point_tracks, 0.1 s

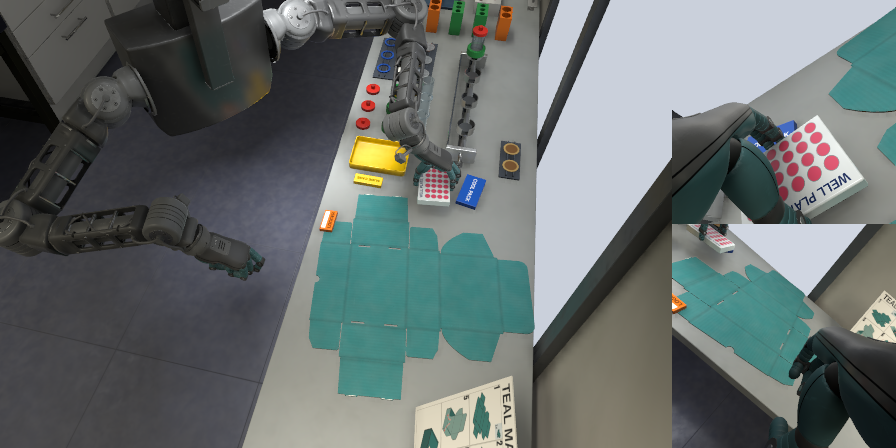R -216 103 1151, 1 58 81, 100 6 -6, 30, tips 16 16 107, 16 78 108, 6 44 74, -10 40 66. L 271 -112 1439, 2 59 81, -99 -8 9, 80, tips 15 0 124, 24 -96 125, 6 -96 125, -11 -43 55. Base. Camera 1178, -2 -58 -81
0: (227.3, 239.5, 1.054)
1: (226.1, 269.0, 1.153)
2: (248.4, 270.5, 1.150)
3: (0.016, 0.016, 0.107)
4: (0.016, 0.078, 0.108)
5: (0.006, 0.044, 0.074)
6: (-0.010, 0.040, 0.066)
10: (438.9, 152.1, 1.342)
11: (414.5, 181.1, 1.443)
12: (451.2, 183.9, 1.434)
13: (0.015, 0.000, 0.124)
14: (0.024, -0.096, 0.125)
15: (0.006, -0.096, 0.125)
16: (-0.011, -0.043, 0.055)
base: (0.000, 0.000, 0.000)

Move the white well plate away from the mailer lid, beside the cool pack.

0: (227.3, 239.6, 1.054)
1: (226.1, 269.0, 1.153)
2: (248.4, 270.5, 1.150)
3: (0.016, 0.016, 0.108)
10: (437.2, 159.2, 1.364)
11: (415.9, 187.4, 1.465)
12: (446.7, 189.8, 1.458)
13: (0.015, -0.023, 0.124)
14: (0.023, -0.083, 0.126)
15: (0.006, -0.084, 0.124)
16: (-0.010, -0.043, 0.056)
